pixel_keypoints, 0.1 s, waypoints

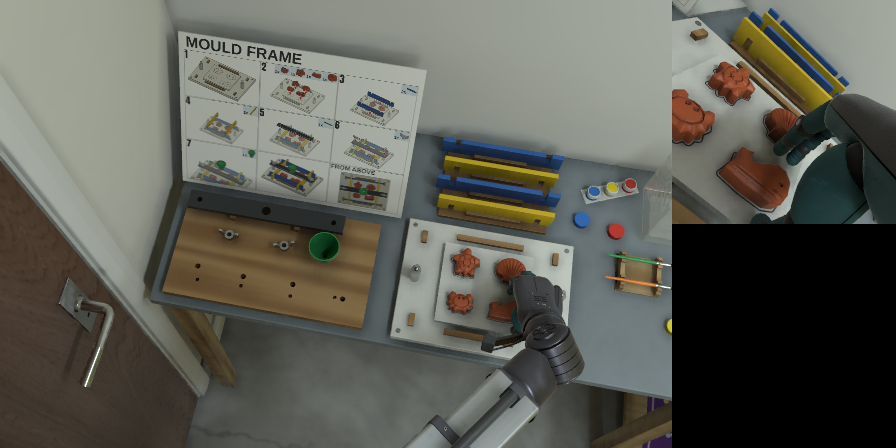R 309 144 1342, 0 32 95, 11 -94 32, 53, tips 15 10 122, 24 78 123, 7 79 123, -8 30 75, -17 31 66. Base. Camera 1318, -1 -40 -92

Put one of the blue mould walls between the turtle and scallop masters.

R696583488679639490680581489t500505500i500500500m500500500r500501501l500501503 B500500500
